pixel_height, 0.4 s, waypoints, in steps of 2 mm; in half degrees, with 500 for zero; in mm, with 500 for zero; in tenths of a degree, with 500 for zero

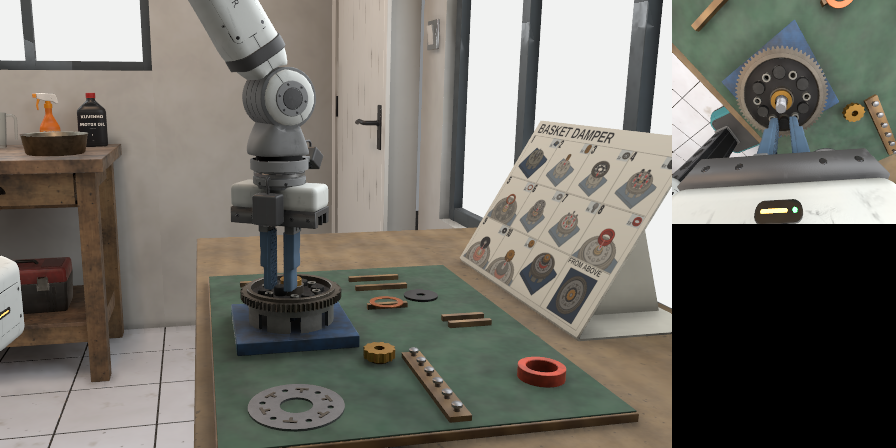R -68 242 814, 0 100 0, 95 0 -33, 16. Base. Camera 1155, 0 21 98, 100 0 0

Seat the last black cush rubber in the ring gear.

R279284453500500500484 B500500500
